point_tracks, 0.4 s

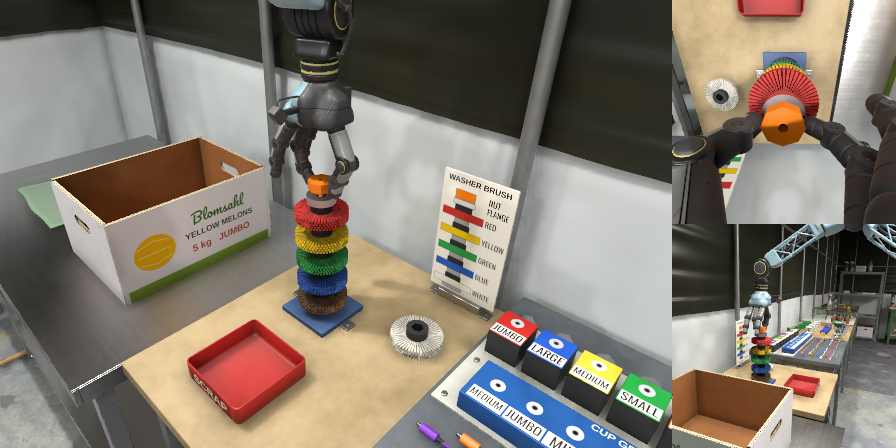R -25 -78 844, 0 86 51, -68 -37 63, 41, tips 0 -34 176, 30 94 176, 0 30 177, -30 95 176. Camera 664, 0 -86 -51
0: (319.5, 111.9, 0.782)
1: (332.3, 184.0, 0.824)
2: (309.4, 173.2, 0.863)
3: (0.000, -0.034, 0.176)
4: (0.030, 0.094, 0.176)
5: (0.000, 0.030, 0.177)
6: (-0.030, 0.095, 0.176)

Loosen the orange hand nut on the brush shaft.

0: (316.7, 112.6, 0.783)
1: (331.1, 179.5, 0.842)
2: (305.0, 178.8, 0.845)
3: (0.000, -0.016, 0.171)
5: (0.000, 0.005, 0.169)
